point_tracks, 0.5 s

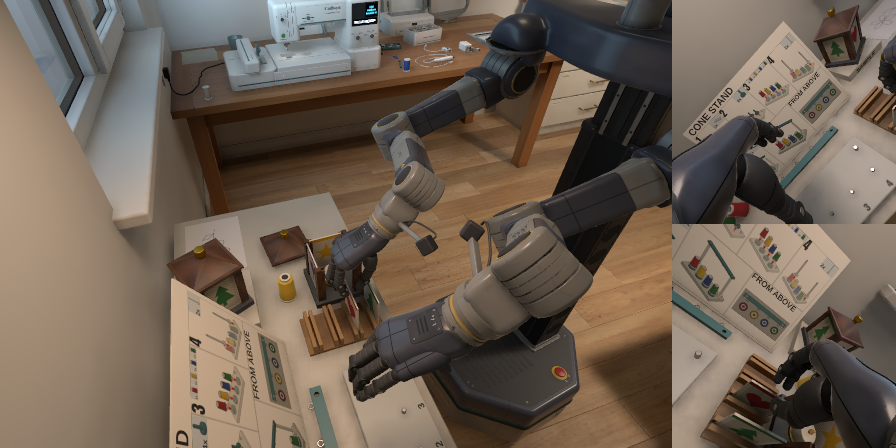R 31 123 761, -3 75 66, -95 18 -25, 17, tips 15 31 125, 24 63 126, 6 62 126, -10 40 66, -21 39 60. L 88 195 525, 2 75 66, 100 -4 1, 96, tips 15 12 123, 21 -106 124, 4 -106 125, -12 -107 122, -28 -104 102. Camera 728, -2 -75 -67
0: (354.6, 241.4, 0.682)
1: (359.7, 283.6, 0.765)
2: (342.1, 287.7, 0.756)
3: (0.015, 0.031, 0.125)
4: (0.024, 0.063, 0.126)
5: (0.006, 0.062, 0.126)
6: (-0.010, 0.040, 0.066)
7: (-0.021, 0.039, 0.060)
10: (409.7, 315.2, 0.446)
11: (443.2, 365.6, 0.526)
12: (357.6, 369.4, 0.525)
13: (0.015, 0.012, 0.123)
14: (0.021, -0.106, 0.124)
15: (0.004, -0.106, 0.125)
16: (-0.012, -0.107, 0.122)
17: (-0.028, -0.104, 0.102)

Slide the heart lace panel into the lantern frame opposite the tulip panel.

0: (354.3, 248.9, 0.696)
1: (359.4, 289.6, 0.779)
2: (342.0, 293.8, 0.770)
5: (0.006, 0.063, 0.126)
7: (-0.021, 0.039, 0.059)
10: (409.6, 314.9, 0.446)
11: (443.2, 365.4, 0.526)
12: (357.5, 369.3, 0.525)
